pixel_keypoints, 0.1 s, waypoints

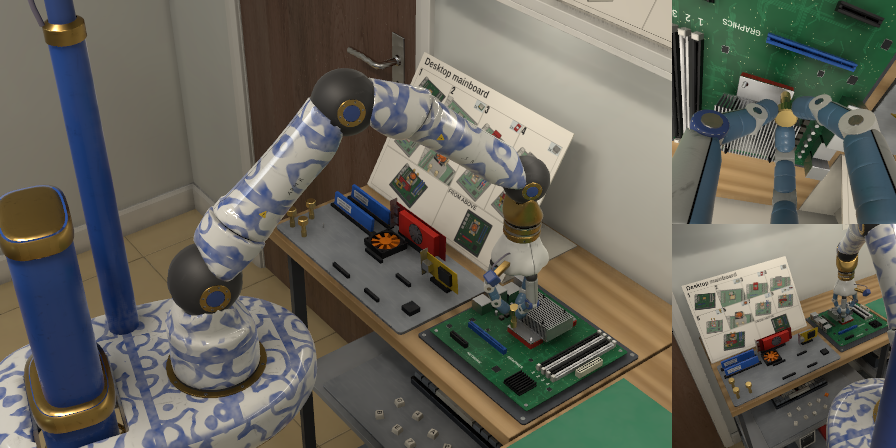R 302 137 1768, 4 82 57, -38 -52 77, 16, tips 0 -14 147, 15 8 147, -13 9 148. Base. Camera 1212, -4 -82 -57

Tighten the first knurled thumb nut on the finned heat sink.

R682534500677626503678615496t500509495i484492491m514490491 B500500500
